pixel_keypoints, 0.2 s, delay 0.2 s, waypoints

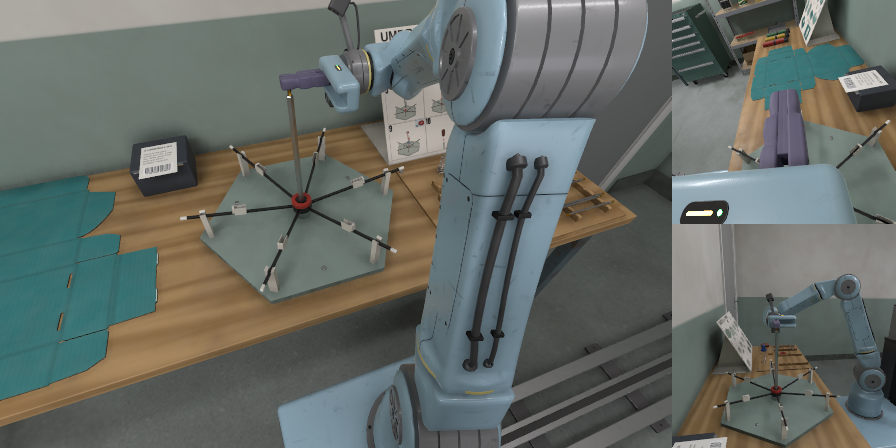R -71 -211 483, -96 21 -19, -29 -71 64, 0. Base. Camera 1268, 0 -66 -75

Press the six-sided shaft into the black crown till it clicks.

R527280513454305516452294521 B500500500
